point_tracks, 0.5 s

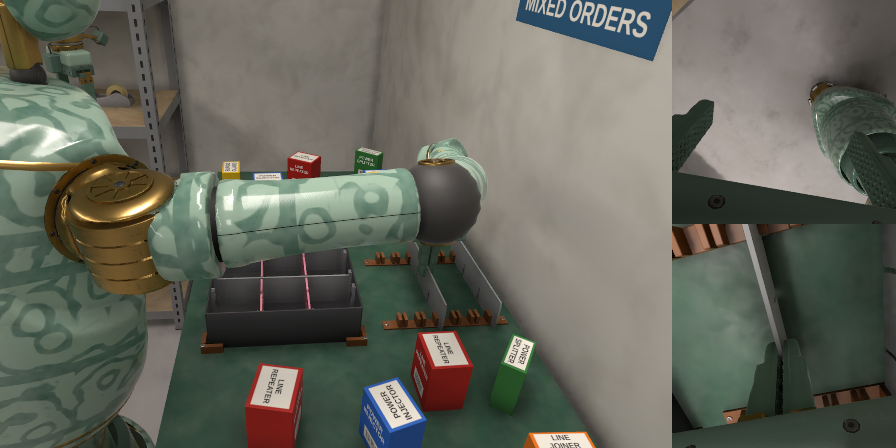R 168 83 894, -5 87 50, 99 -2 13, 2. L -570 -264 1064, -5 87 50, 75 36 -56, 110. Base. Camera 558, 5 -87 -49
0: (434.7, 211.0, 0.834)
1: (419.1, 267.7, 0.893)
2: (430.5, 267.3, 0.895)
10: (66.4, 47.7, 1.005)
11: (92.3, 111.1, 1.028)
12: (66.0, 98.0, 1.100)
base: (0.000, 0.000, 0.000)

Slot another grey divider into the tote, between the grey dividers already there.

0: (426.1, 174.2, 0.800)
1: (411.0, 235.2, 0.860)
2: (422.1, 235.8, 0.860)
